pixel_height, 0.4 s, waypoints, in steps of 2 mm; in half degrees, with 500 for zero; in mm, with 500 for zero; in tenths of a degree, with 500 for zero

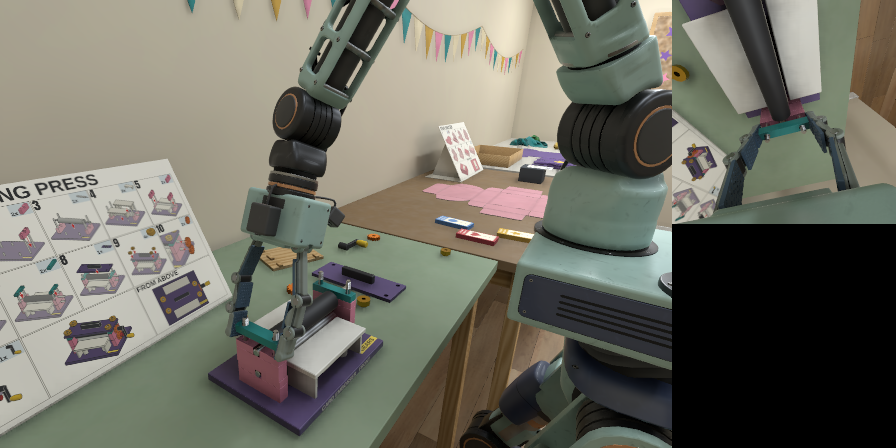R -90 300 431, -19 94 -29, 83 0 -56, 75. Base. Camera 1203, 1 33 95, 100 -3 0

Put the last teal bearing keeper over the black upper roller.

R257334449499500500491 B500500500
